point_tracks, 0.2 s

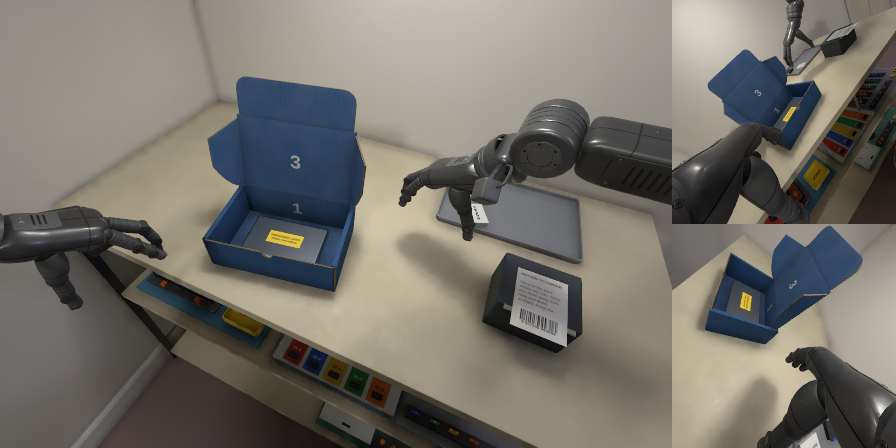R 172 -13 576, 4 67 74, -72 -49 48, 96, tips 15 -16 121, 21 110 122, 4 111 123, -12 111 120, -28 108 100. L -305 70 460, 9 62 78, -74 56 -36, 96, tips 15 12 123, 24 -106 124, 7 -107 125, -10 -40 66, -22 -39 60. Base. Head -13 42. Camera 524, 2 -68 -73
0: (448.3, 160.0, 0.488)
1: (463.7, 232.7, 0.548)
2: (406.0, 200.5, 0.605)
3: (0.015, -0.016, 0.121)
4: (0.021, 0.110, 0.122)
5: (0.004, 0.111, 0.123)
6: (-0.012, 0.111, 0.120)
7: (-0.028, 0.108, 0.100)
10: (50.4, 219.8, 0.366)
11: (73.5, 300.5, 0.439)
12: (155.2, 248.8, 0.481)
13: (0.015, 0.012, 0.123)
14: (0.024, -0.106, 0.124)
15: (0.007, -0.107, 0.125)
16: (-0.010, -0.040, 0.066)
17: (-0.022, -0.039, 0.060)
base: (0.000, 0.000, 0.000)
head: (-0.220, 0.727)

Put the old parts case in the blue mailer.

0: (463.1, 152.6, 0.503)
1: (477.6, 221.6, 0.568)
2: (416.1, 195.7, 0.615)
3: (0.015, -0.017, 0.120)
10: (50.7, 219.7, 0.367)
11: (73.7, 300.5, 0.440)
12: (155.5, 248.8, 0.481)
13: (0.016, 0.011, 0.123)
14: (0.024, -0.107, 0.124)
16: (-0.010, -0.041, 0.066)
17: (-0.022, -0.039, 0.059)
